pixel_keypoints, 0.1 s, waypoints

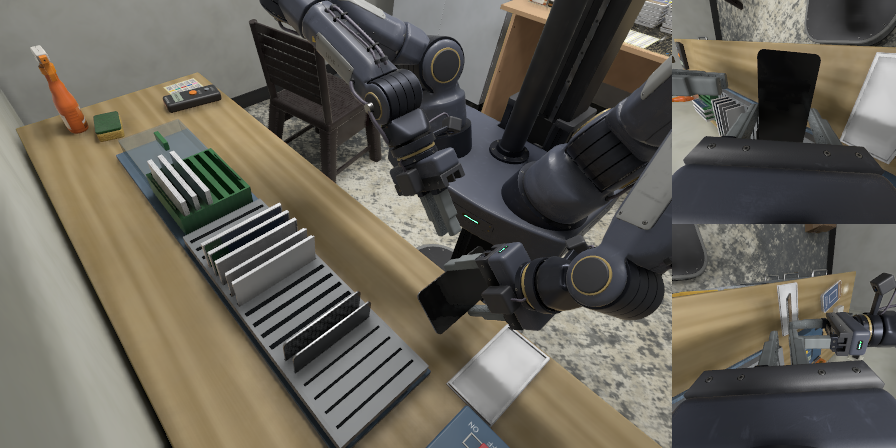R 181 5 645, 42 89 18, 47 -5 -88, 16. L 204 101 626, -42 16 89, 48 88 6, 72. Base. Camera 1449, 2 -68 -73

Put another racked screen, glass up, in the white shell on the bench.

R529384503543483533556487538 L696618516662679490626611528 B500500500
